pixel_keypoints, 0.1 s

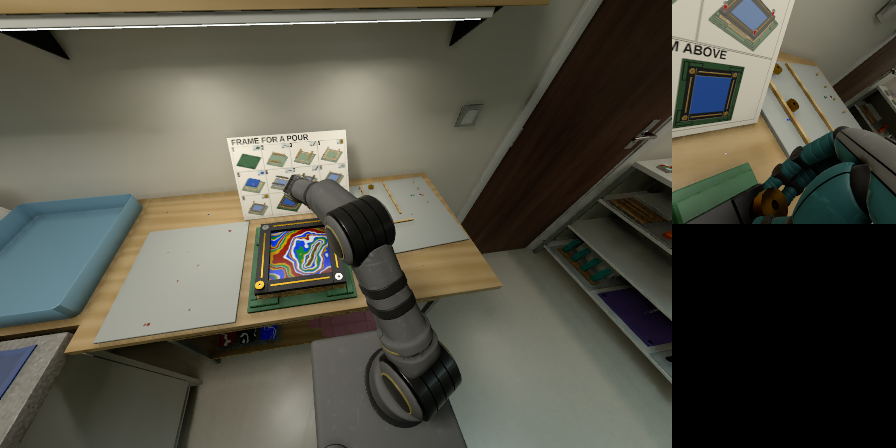R -23 -25 790, -1 64 76, 84 -41 36, 17, tips 13 22 104, 21 51 106, 5 51 105. Base. Head -9 49. Camera 653, 0 -66 -75

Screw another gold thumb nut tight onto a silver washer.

R492450502487492500499484504t500499500i500501500m500501500 B500500500 E500499
